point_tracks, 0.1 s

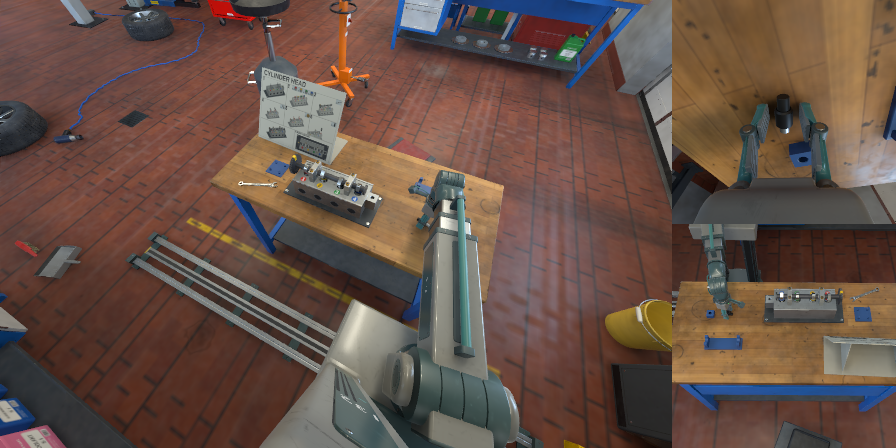R 345 -11 884, 0 50 86, 66 -65 38, 40. Base. Head 27 60. Camera 777, 0 -50 -87
0: (434.1, 202.6, 0.780)
1: (418.5, 225.2, 0.872)
2: (426.3, 215.4, 0.895)
base: (0.000, 0.000, 0.000)
head: (0.474, 1.046)

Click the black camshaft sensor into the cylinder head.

0: (434.1, 202.6, 0.780)
1: (420.3, 222.9, 0.877)
2: (424.6, 217.6, 0.890)
head: (0.473, 1.046)
